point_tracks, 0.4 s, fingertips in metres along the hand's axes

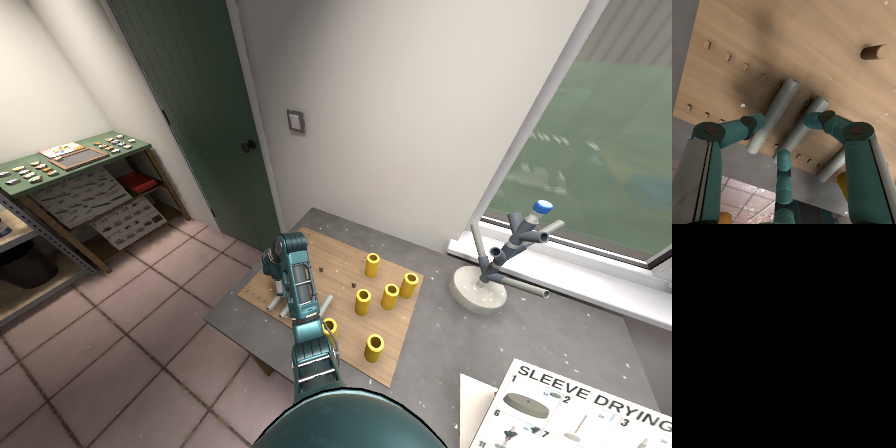R -168 199 751, 3 72 69, 88 31 -36, 53, tips 0 -33 153, 31 18 152, -30 18 152. Base. Head 8 43. Camera 731, 0 -73 -68
0: (277.4, 260.7, 0.669)
1: (276.3, 278.2, 0.764)
2: (293.7, 286.8, 0.738)
3 thumb: (0.000, -0.033, 0.153)
4 index: (0.031, 0.018, 0.152)
5 middle: (-0.030, 0.018, 0.152)
base: (0.000, 0.000, 0.000)
head: (0.140, 0.752)

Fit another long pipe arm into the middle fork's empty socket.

0: (273.4, 263.4, 0.667)
1: (271.8, 280.8, 0.761)
2: (289.1, 289.9, 0.736)
head: (0.142, 0.753)
